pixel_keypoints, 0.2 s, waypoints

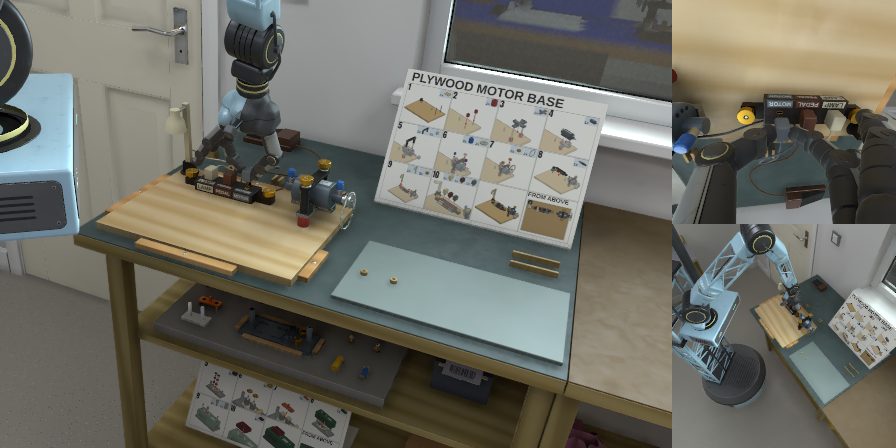R -181 -119 1314, -13 75 65, -92 -34 20, 13, tips 0 -21 175, 30 99 175, 0 15 177, -30 99 175. Base. Camera 615, 8 -87 -48

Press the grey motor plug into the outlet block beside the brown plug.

R414337498416414499408410497t500528486i500500500m500459476r500500500 B500500500
